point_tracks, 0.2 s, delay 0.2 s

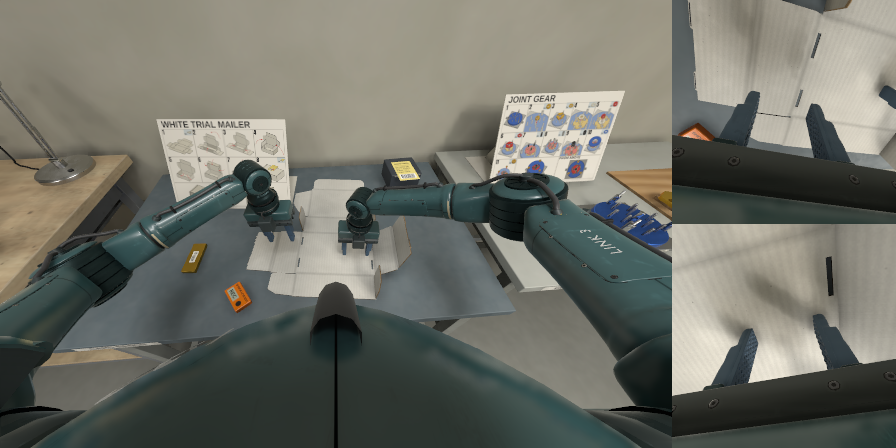R 62 84 698, 0 64 77, 100 3 -2, 60. L -154 36 633, 11 64 76, 99 -4 -10, 50. Base. Head 0 50. Camera 602, 0 -65 -76
0: (357.8, 225.5, 0.606)
1: (342.1, 249.6, 0.699)
2: (367.7, 250.3, 0.697)
10: (265.9, 205.8, 0.541)
11: (292.5, 235.2, 0.629)
12: (268.3, 236.0, 0.636)
base: (0.000, 0.000, 0.000)
head: (0.000, 0.872)

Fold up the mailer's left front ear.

0: (357.4, 228.7, 0.616)
1: (341.9, 252.1, 0.708)
2: (367.4, 252.9, 0.706)
10: (253.3, 240.1, 0.525)
11: (282.4, 265.6, 0.612)
12: (257.8, 266.2, 0.620)
